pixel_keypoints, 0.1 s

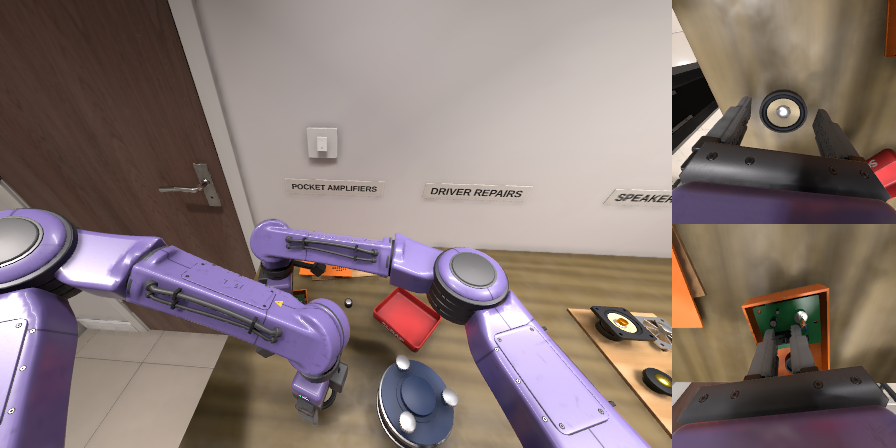R -123 196 567, 0 80 60, 13 60 -79, 20. L -28 314 433, 0 79 61, 39 -56 73, 83. Base. Camera 1346, 0 -79 -61

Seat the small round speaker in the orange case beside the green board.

R443570508451609501450626513 L482704505 B500500500
